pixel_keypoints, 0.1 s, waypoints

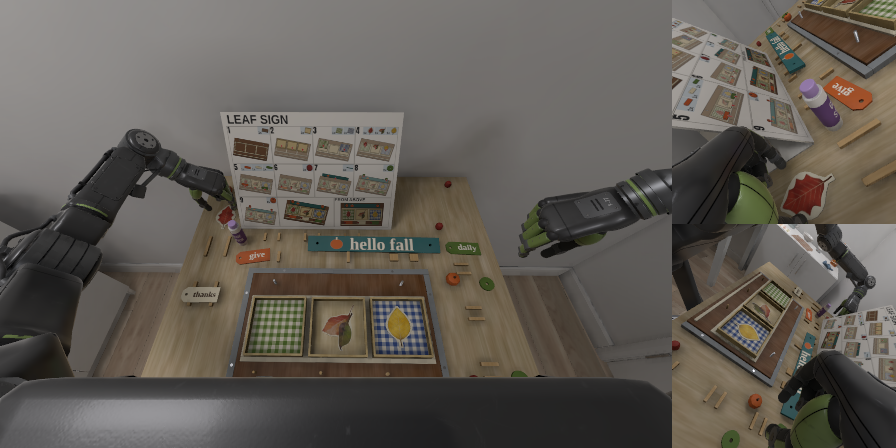R 362 51 459, 0 56 83, -100 -1 1, 14, tips 15 26 124, 15 67 125, 6 43 74, -10 40 66, -21 39 59. L -322 -47 709, 2 56 83, -100 3 0, 35, tips 15 -12 124, 15 -81 125, 6 -44 75, -10 -40 66, -21 -39 60. Base. Head 0 56. Camera 1406, -1 -55 -83

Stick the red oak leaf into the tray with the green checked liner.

R755486478709545483687544484t500499500i500500500m500500500r500500499l500500499 L362430491371476493393475492t500500500i500500500m500500500r500500500l500500501 B499500500 E505501
